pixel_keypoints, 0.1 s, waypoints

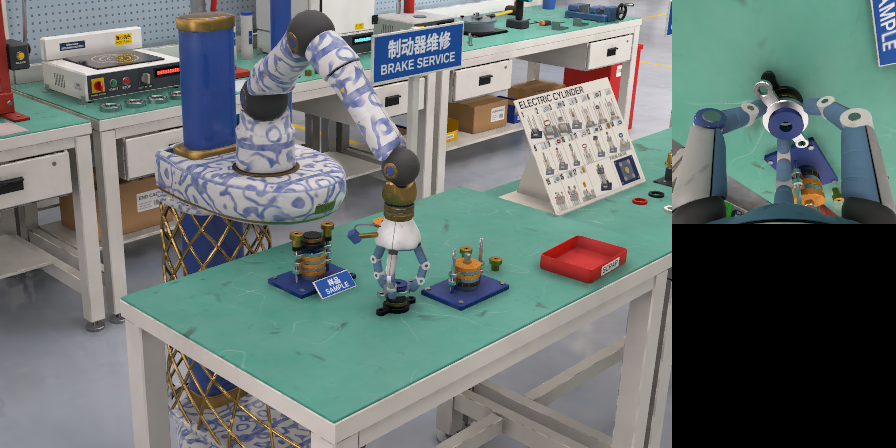R 121 125 1944, -1 94 35, 29 -33 90, 48, tips 0 -30 146, 28 16 146, -29 17 146. Base. Camera 848, 1 -94 -35

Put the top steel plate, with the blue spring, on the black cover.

R561515502556606505562591499t500518493i475488489m526487489 B500500500
